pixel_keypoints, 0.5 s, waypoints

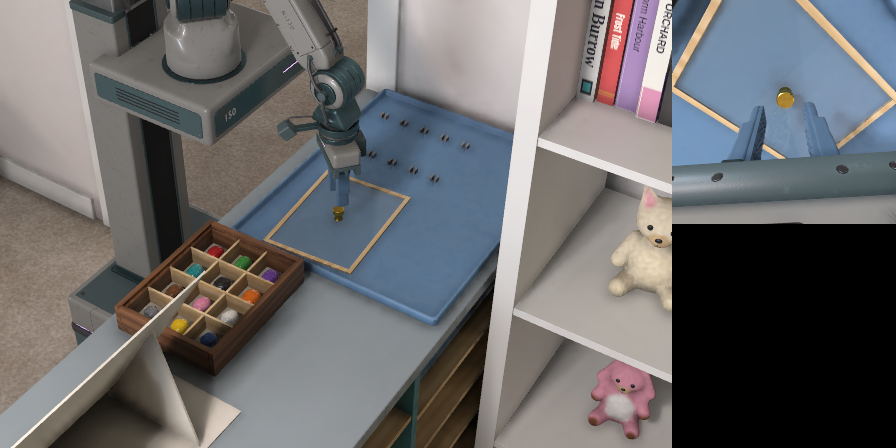R 5 -56 1935, 1 76 65, -27 -63 73, 34. Base. Camera 1291, 0 -76 -65

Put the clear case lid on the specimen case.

R501398517 B500500500
